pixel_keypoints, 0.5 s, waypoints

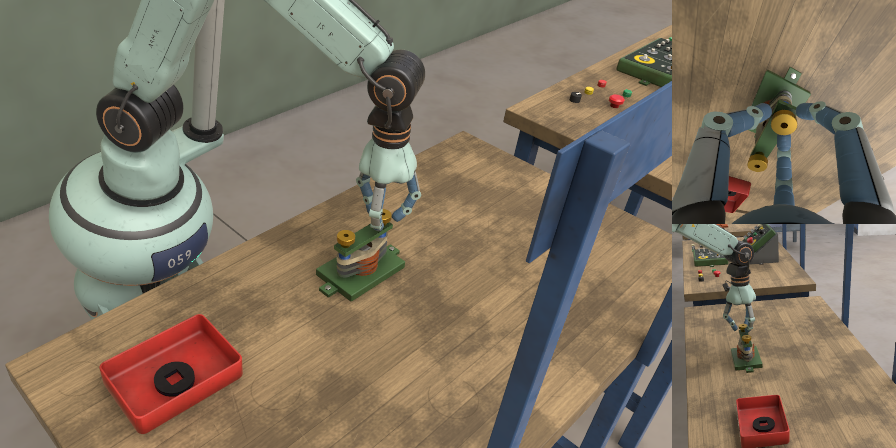R 81 -16 1144, -4 79 62, 65 49 -58, 34, tips 0 -25 147, 22 12 147, -21 12 146. Base. Camera 791, 5 -79 -61

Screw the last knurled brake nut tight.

R552397500529488481561482519t500500500i500500500m501500500 B500500500
